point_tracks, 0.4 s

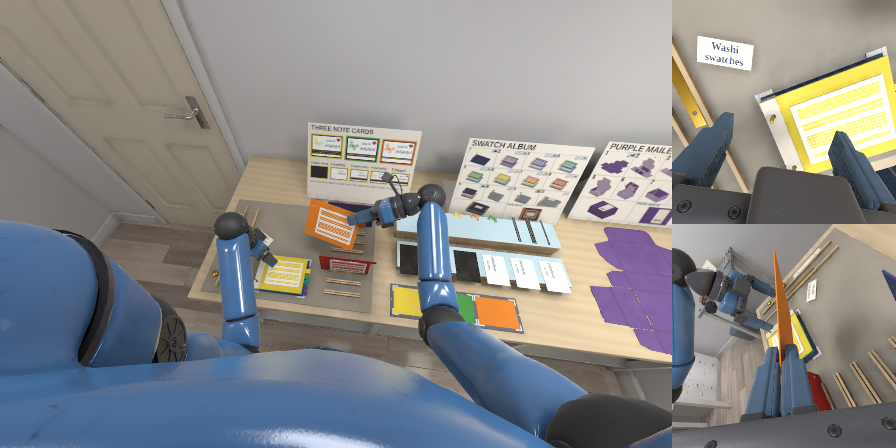R 49 -13 738, -90 25 36, 27 -34 90, 5. L -243 96 819, 7 40 92, 78 55 -30, 94. Base. Head 11 57. Camera 843, 0 -54 -84
0: (391.3, 207.6, 0.695)
1: (350.7, 219.8, 0.727)
2: (352.5, 217.1, 0.750)
10: (246.7, 240.0, 0.709)
11: (273.3, 262.5, 0.802)
12: (249.2, 242.3, 0.836)
base: (0.000, 0.000, 0.000)
head: (0.199, 0.999)

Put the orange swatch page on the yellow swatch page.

0: (384.9, 214.3, 0.705)
1: (344.0, 223.9, 0.729)
2: (345.6, 223.5, 0.748)
10: (246.7, 235.7, 0.697)
11: (271.9, 259.6, 0.791)
12: (254.7, 232.4, 0.828)
head: (0.198, 0.999)
